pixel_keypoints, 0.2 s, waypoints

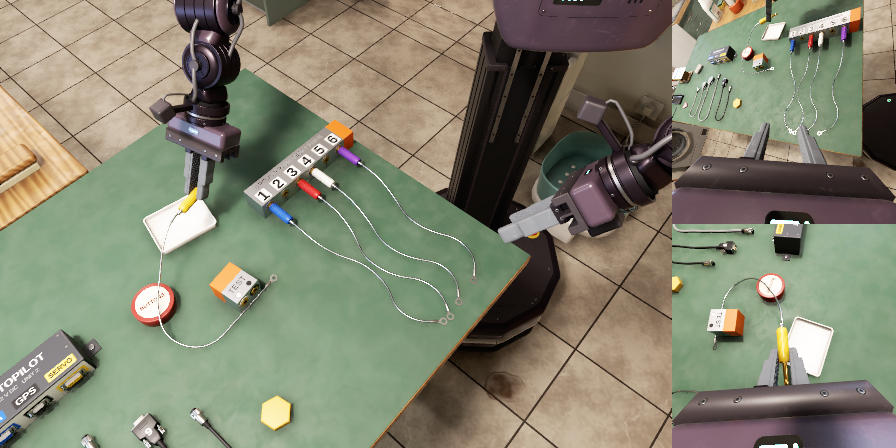R -232 -58 839, -23 87 45, -87 -39 31, 14. L 230 2 644, -66 38 65, 55 -35 76, 40. Camera 757, -4 -55 -83

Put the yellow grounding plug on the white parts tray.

R358348518351450522342442518 L772441500684489500671514500
